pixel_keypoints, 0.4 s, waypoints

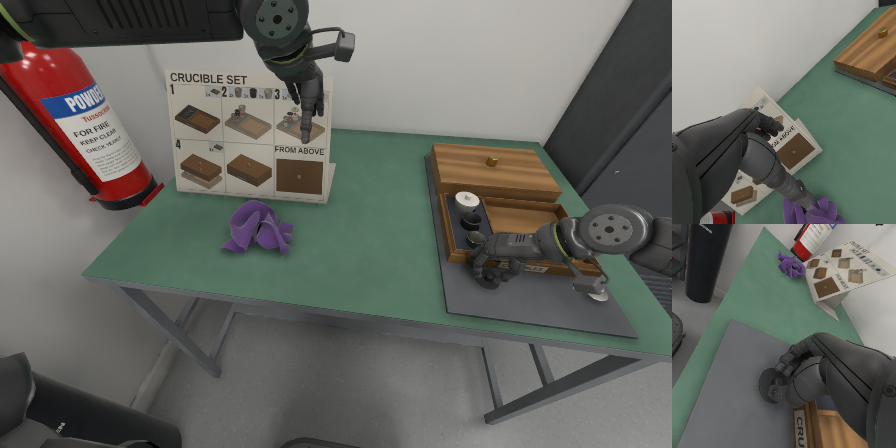R 298 99 524, 0 70 71, -84 -39 38, 20, tips 13 24 105, 20 55 106, 5 57 105, -9 34 55, -18 33 50. L -40 -169 449, 0 70 72, -15 71 -69, 81, tips 13 10 103, 18 -89 104, 3 -90 105, -11 -90 102, -24 -88 86. Base. Camera 474, 0 -70 -72

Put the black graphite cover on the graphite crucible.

R679514505658581508642570501t500501499i500490500m500491500r500500500l500500500 L470221499468370499481330499 B500500500
